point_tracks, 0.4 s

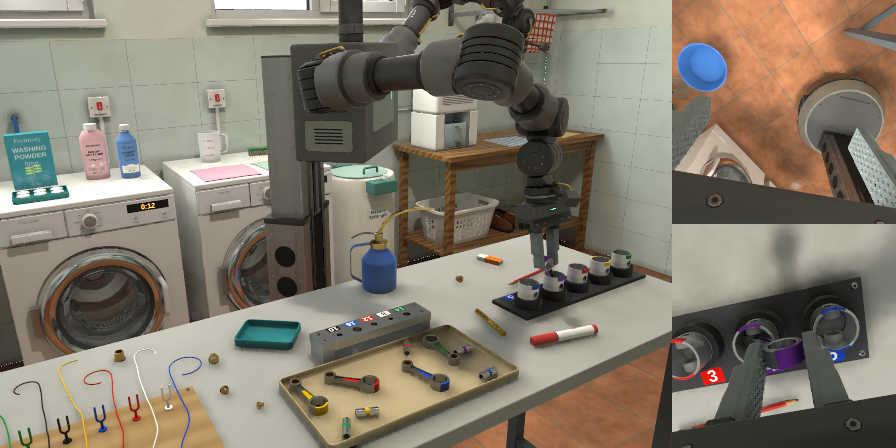R 424 74 1097, 12 98 15, -86 18 -47, 30. L 561 -418 1717, 3 95 31, -32 30 -90, 110. Base. Camera 1334, -3 -95 -31
0: (541.3, 200.7, 1.079)
1: (553.2, 256.8, 1.109)
2: (536.5, 262.0, 1.085)
10: (515.1, 50.9, 1.681)
11: (511.8, 92.4, 1.659)
12: (512.8, 89.1, 1.776)
base: (0.000, 0.000, 0.000)

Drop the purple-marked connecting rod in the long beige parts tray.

0: (542.2, 195.1, 1.074)
1: (552.2, 251.9, 1.103)
2: (538.3, 256.1, 1.083)
